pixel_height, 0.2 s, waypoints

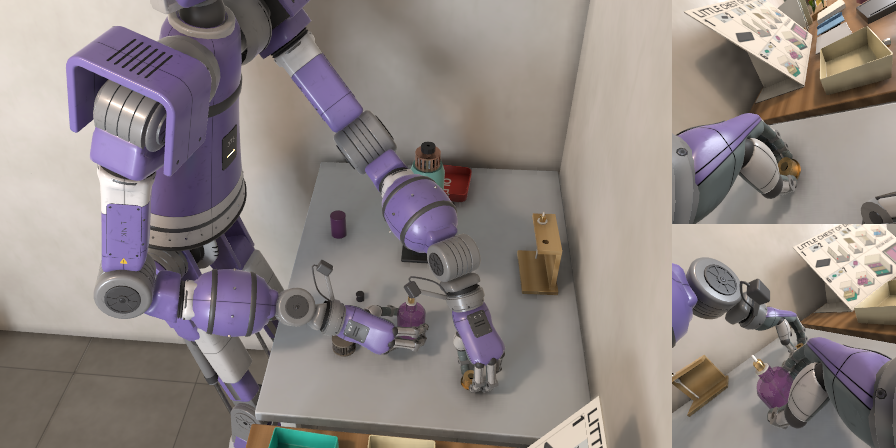R 82 1031 931, 70 47 54, 61 0 -80, 46, tips 15 16 124, 24 77 126, 6 77 126, -10 43 56. L 184 1058 820, 0 100 0, -42 0 91, 21, tips 15 -27 124, 23 -63 125, 6 -64 125, -10 -41 64. Base. Camera 1075, -3 65 76, 100 5 0

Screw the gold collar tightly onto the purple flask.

R408322044500500500486t501515498i499493499m500494499r500499500 L472369037500500500485t501489497i500505498m500508497r500500497 B499500500
